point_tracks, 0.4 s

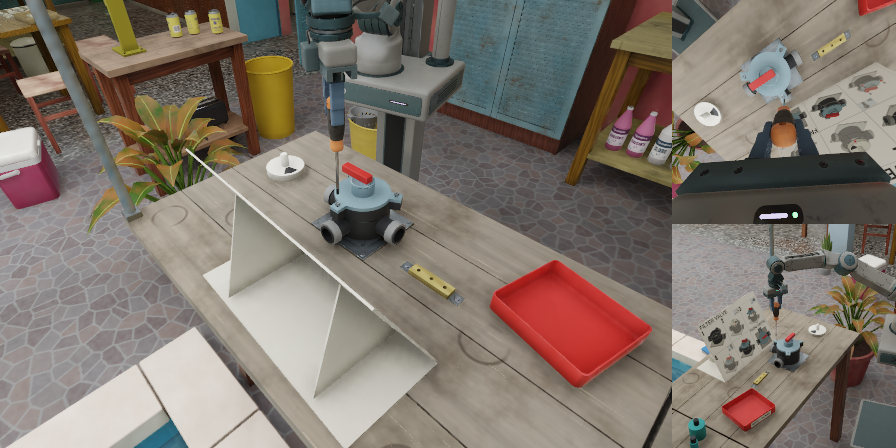R -3 -185 671, 3 76 64, 27 62 -74, 30. Camera 581, -3 -76 -65
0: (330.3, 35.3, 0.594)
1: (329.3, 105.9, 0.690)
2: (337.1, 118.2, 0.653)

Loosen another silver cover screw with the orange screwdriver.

0: (330.2, 32.2, 0.592)
1: (341.3, 105.0, 0.681)
2: (325.2, 113.4, 0.659)
